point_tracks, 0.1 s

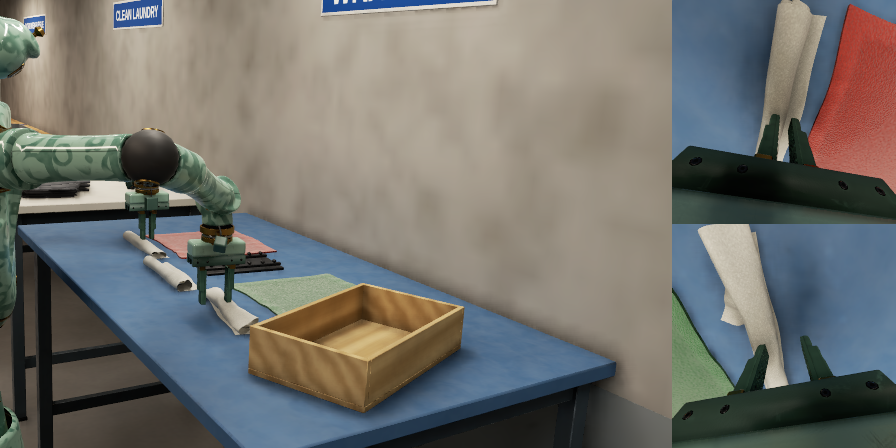R -251 152 1500, -6 98 20, -89 3 -45, 44. L -529 30 2023, -5 98 20, 84 -6 54, 14. Base. Camera 496, 6 -98 -20
0: (215.9, 239.7, 1.477)
1: (228.9, 294.7, 1.515)
2: (199.2, 297.1, 1.486)
10: (146.2, 191.4, 2.000)
11: (152.1, 233.3, 2.033)
12: (140.3, 234.1, 2.014)
base: (0.000, 0.000, 0.000)

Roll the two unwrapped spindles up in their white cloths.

0: (216.1, 241.2, 1.477)
1: (228.7, 296.3, 1.514)
2: (199.0, 298.6, 1.485)
10: (146.4, 191.7, 2.000)
11: (152.3, 233.5, 2.033)
12: (140.4, 234.4, 2.015)
